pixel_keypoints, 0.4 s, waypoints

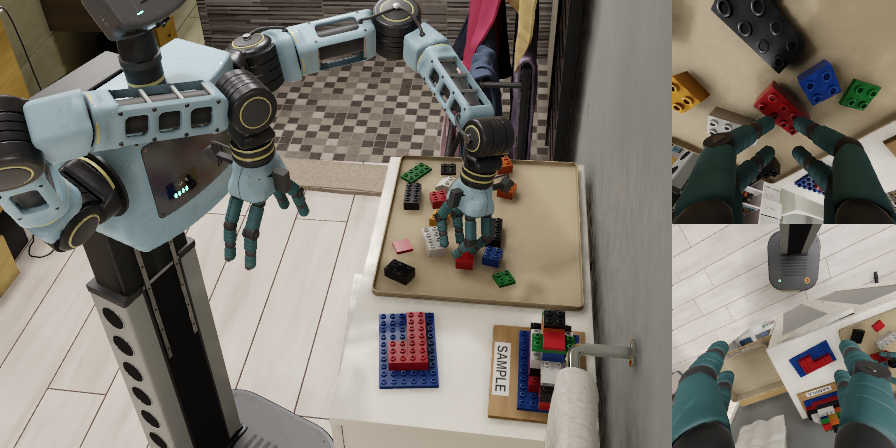R -101 9 1211, 8 76 64, 55 -57 61, 112, tips 19 -66 131, 19 66 131, -19 66 131, -19 -66 131. L 225 37 1504, -14 83 53, 52 52 -68, 18, tips 19 17 131, 19 -17 131, -19 -18 131, -19 17 131. Base. Camera 1062, -8 -76 -64

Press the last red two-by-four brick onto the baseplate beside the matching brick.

R420409500404547500457470500 L636447502625535506618527497t500485495i500522491m500521492r500478491 B500500500
